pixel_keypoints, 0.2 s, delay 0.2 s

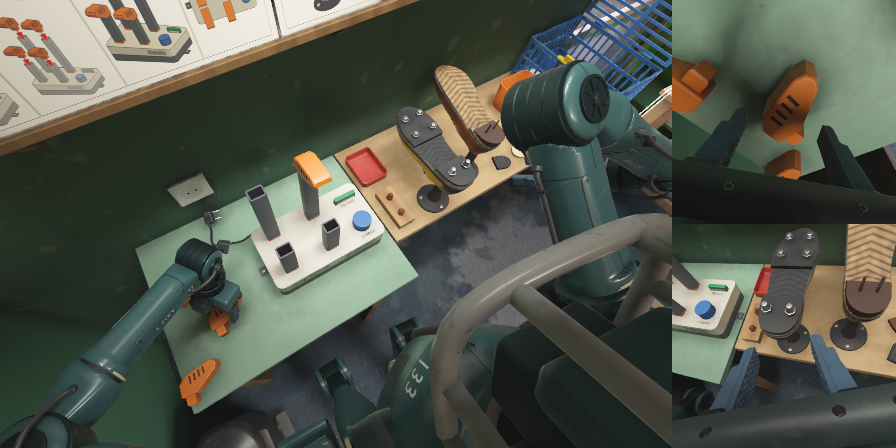R 386 -110 654, -62 -14 77, 61 -71 36, 52. L -263 193 720, -12 63 77, 92 35 -14, 71. Base. Camera 797, 2 -43 -90

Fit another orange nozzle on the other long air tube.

R761419500 L378598547404645542370622540 B500500500
